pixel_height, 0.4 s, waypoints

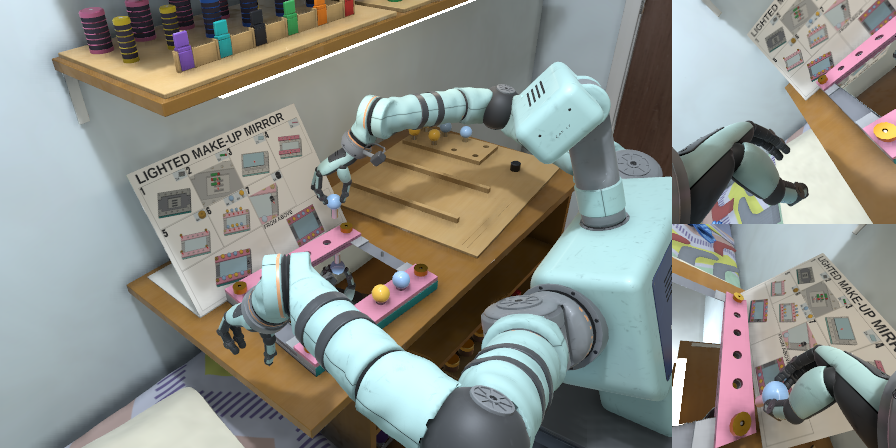R -36 630 1031, 1 100 0, -100 1 5, 23, tips 13 21 104, 18 55 105, 3 57 105. L -151 618 591, 1 100 0, 84 -1 -54, 42, tips 12 -12 104, 18 -66 105, 3 -67 105. Base. Camera 754, -3 56 83, 100 5 0

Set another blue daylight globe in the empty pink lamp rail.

R305222111500500501485t501513497i500492498m500495498 L252350136500500500499t500499500i500500500m500500500 B500500500
